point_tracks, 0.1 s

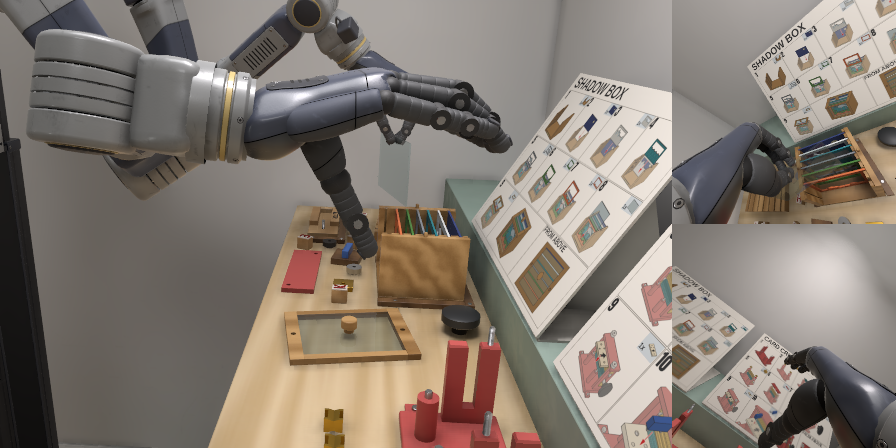R 64 -25 444, 68 67 31, 72 -68 -14, 96, tips 15 -12 123, 21 106 124, 4 106 125, -13 107 122, -28 104 102. L 96 -141 961, 8 94 33, -98 14 -17, 0, tips 15 -39 124, 23 -53 125, 6 -52 125, -11 -43 56, -22 -42 51. Base. Camera 406, 3 -95 -31
0: (308.9, 67.4, 0.406)
1: (364.0, 241.5, 0.451)
2: (481.0, 134.0, 0.436)
3: (0.015, -0.012, 0.123)
4: (0.021, 0.106, 0.124)
5: (0.004, 0.106, 0.125)
6: (-0.013, 0.107, 0.122)
7: (-0.028, 0.104, 0.102)
10: (391.3, 57.3, 0.922)
11: (388.7, 135.5, 0.959)
12: (400.7, 134.1, 0.963)
13: (0.015, -0.039, 0.124)
14: (0.023, -0.053, 0.125)
15: (0.006, -0.052, 0.125)
16: (-0.011, -0.043, 0.056)
17: (-0.022, -0.042, 0.051)
base: (0.000, 0.000, 0.000)

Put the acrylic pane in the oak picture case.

0: (308.7, 67.2, 0.406)
1: (363.9, 241.2, 0.451)
2: (480.9, 133.8, 0.436)
10: (387.7, 69.1, 0.910)
11: (385.3, 147.9, 0.947)
12: (397.9, 146.8, 0.947)
13: (0.015, -0.050, 0.120)
14: (0.022, -0.047, 0.123)
15: (0.006, -0.047, 0.122)
